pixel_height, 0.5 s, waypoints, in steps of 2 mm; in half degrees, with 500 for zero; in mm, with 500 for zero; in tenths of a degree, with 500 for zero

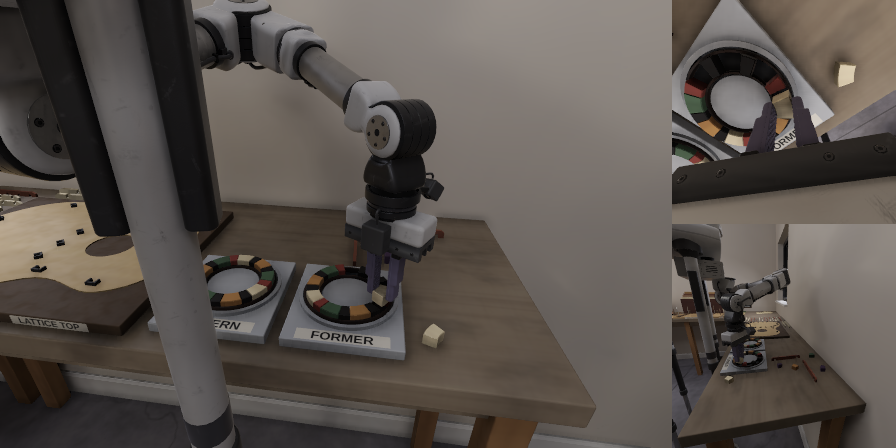R 74 299 412, -1 100 0, 80 0 -60, 20. Base. Camera 1220, 1 44 90, 100 -2 0

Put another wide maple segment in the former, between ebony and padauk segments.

R382289458500500499480 B500500500
